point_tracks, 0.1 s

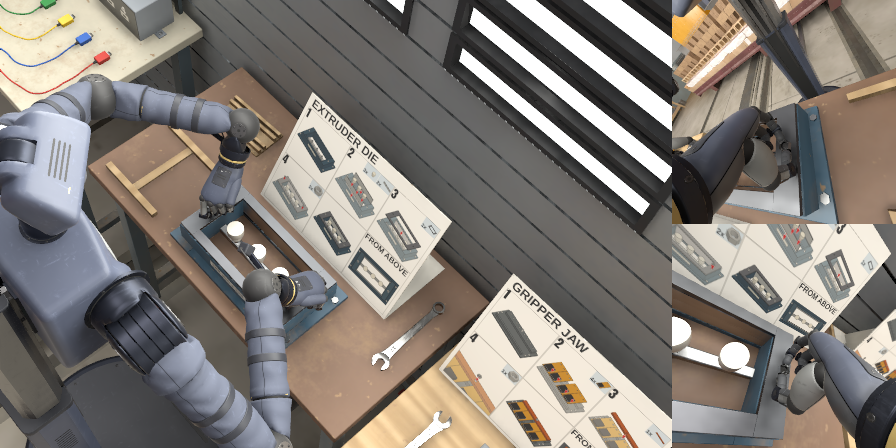R -69 162 1924, -5 49 87, 86 -42 29, 7, tips 19 31 106, 19 62 109, 7 44 63, -10 42 56, -22 41 51. L -267 -36 2023, -6 49 87, 44 -77 46, 7, tips 18 -31 106, 18 -62 108, 7 -45 63, -10 -43 56, -22 -42 51. Base. Camera 2677, 6 -49 -87
0: (303.9, 274.2, 1.820)
1: (296.9, 302.2, 1.920)
2: (308.1, 296.5, 1.928)
3: (0.019, 0.031, 0.106)
4: (0.019, 0.062, 0.109)
5: (0.007, 0.044, 0.063)
6: (-0.010, 0.042, 0.056)
7: (-0.022, 0.041, 0.051)
10: (211.9, 178.1, 1.919)
11: (218.4, 202.2, 2.029)
12: (212.2, 211.5, 2.017)
13: (0.018, -0.031, 0.106)
14: (0.018, -0.062, 0.108)
15: (0.007, -0.045, 0.063)
16: (-0.010, -0.043, 0.056)
17: (-0.022, -0.042, 0.051)
base: (0.000, 0.000, 0.000)

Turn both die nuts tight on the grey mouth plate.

0: (304.5, 273.8, 1.821)
1: (298.7, 304.5, 1.918)
2: (307.3, 293.0, 1.932)
3: (0.019, 0.027, 0.106)
4: (0.019, 0.066, 0.108)
6: (-0.010, 0.041, 0.056)
7: (-0.021, 0.041, 0.051)
10: (211.6, 177.9, 1.919)
11: (215.6, 200.4, 2.031)
12: (214.4, 213.0, 2.015)
13: (0.017, -0.027, 0.107)
14: (0.017, -0.065, 0.108)
16: (-0.011, -0.042, 0.057)
17: (-0.021, -0.042, 0.051)
